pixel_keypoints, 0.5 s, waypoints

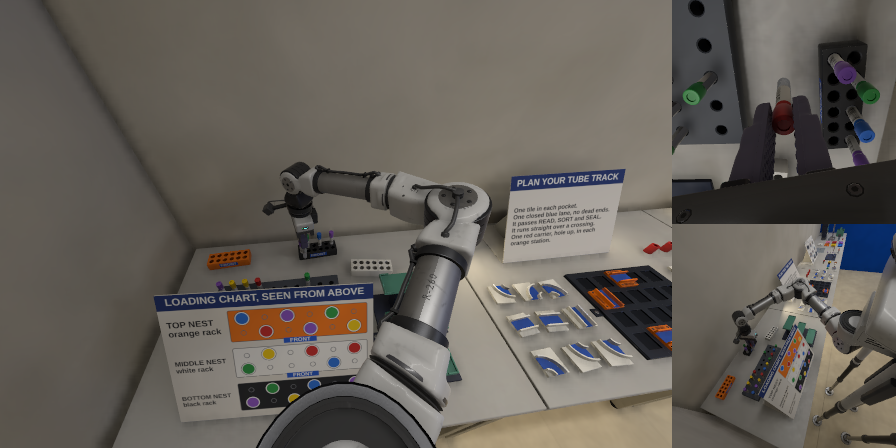R -101 55 724, -2 75 66, -32 -64 70, 15. Base. Camera 1465, 0 -74 -67

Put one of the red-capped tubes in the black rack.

R488467591489513587487505577 B500500500
